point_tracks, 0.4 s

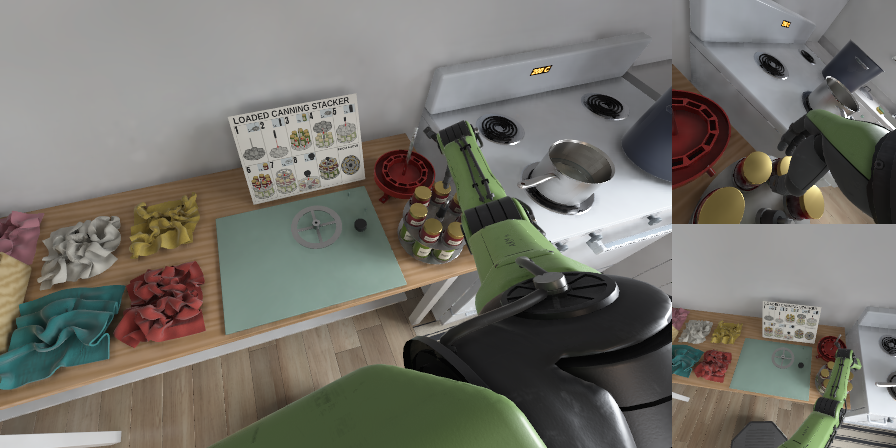R 342 -122 891, -6 60 80, 87 -36 34, 38, tips 15 20 124, 24 73 126, 7 73 125, -10 40 66. Base. Head -25 57. Camera 885, 0 -54 -84
0: (470.2, 148.0, 0.795)
1: (445.6, 184.1, 0.881)
2: (460.5, 177.7, 0.900)
3: (0.015, 0.020, 0.124)
4: (0.024, 0.073, 0.126)
5: (0.007, 0.073, 0.125)
6: (-0.010, 0.040, 0.066)
base: (0.000, 0.000, 0.000)
head: (-0.437, 0.996)

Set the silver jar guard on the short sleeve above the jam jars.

0: (437.5, 147.1, 0.814)
1: (415.9, 180.1, 0.906)
2: (426.8, 171.2, 0.928)
3: (0.015, 0.022, 0.124)
4: (0.024, 0.071, 0.126)
5: (0.007, 0.071, 0.125)
6: (-0.010, 0.041, 0.066)
